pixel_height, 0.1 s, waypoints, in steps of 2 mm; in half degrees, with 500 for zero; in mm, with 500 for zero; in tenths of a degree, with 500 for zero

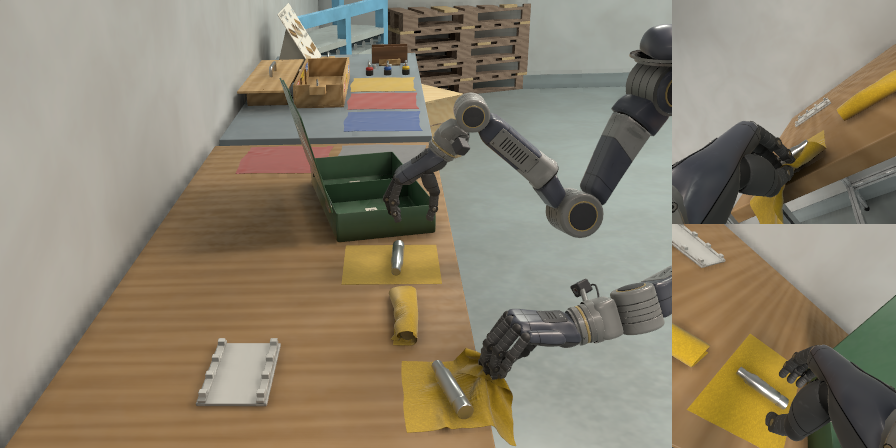R 137 590 1461, 1 100 0, -100 1 6, 50, tips 15 14 124, 21 79 126, 4 79 125, -12 80 122, -28 81 109. L 218 672 1029, -64 77 -6, 77 64 8, 0, tips 16 -45 123, 24 -54 126, 3 -52 126, -13 -47 122, -28 -49 110. Base. Camera 1542, -1 38 92, 100 4 0

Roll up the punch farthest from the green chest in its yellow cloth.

R413214476501500500501t500500500i500500500m500500500r500500500l501500500 L493364433499500507501t503474486i495520491m502511495r500500500l500500500 B500500500
